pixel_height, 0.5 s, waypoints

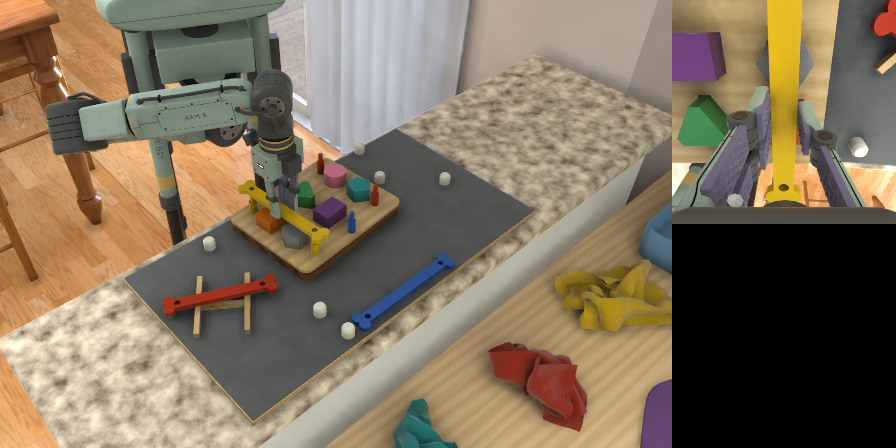R -106 841 968, 1 100 1, -69 1 -73, 21. Base. Camera 954, 0 68 74, 100 0 0

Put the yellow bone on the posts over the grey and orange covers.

R281213090500500500479 B500500500
